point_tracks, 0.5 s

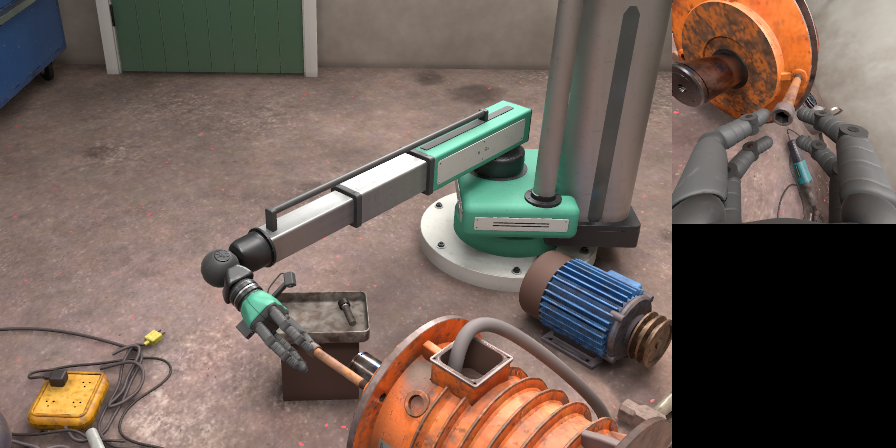R -56 231 1395, 66 60 -45, -31 -33 -89, 29, tips 19 -22 146, 18 22 147, -18 22 146, -18 -22 147. Camera 1184, -1 -86 -51
0: (260.7, 310.6, 1.449)
1: (307.8, 357.7, 1.417)
2: (298.3, 352.6, 1.374)
3: (0.019, -0.022, 0.146)
4: (0.018, 0.022, 0.147)
5: (-0.018, 0.022, 0.146)
6: (-0.018, -0.022, 0.147)

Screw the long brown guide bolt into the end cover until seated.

0: (260.4, 307.8, 1.442)
1: (297.8, 360.3, 1.390)
2: (309.6, 338.1, 1.374)
4: (0.018, 0.023, 0.147)
